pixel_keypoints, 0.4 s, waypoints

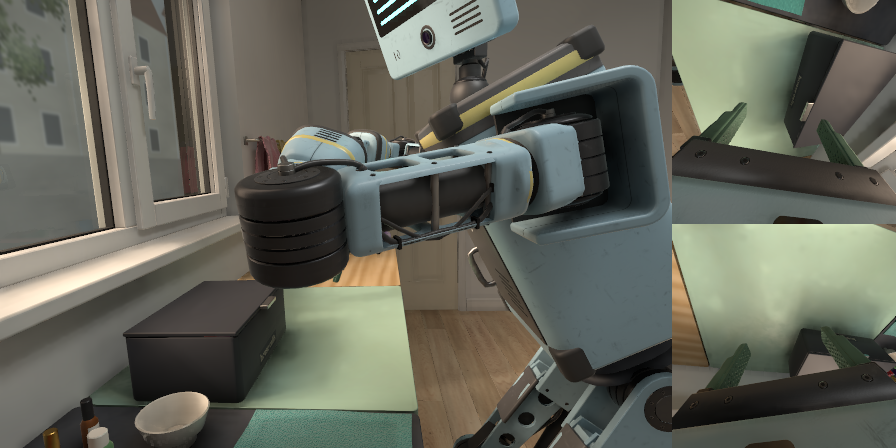R -8 12 1053, -17 98 6, 32 11 -94, 99. L -49 75 735, -25 89 37, -95 -30 8, 99. Base. Camera 389, -5 -99 -14

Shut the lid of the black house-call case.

done
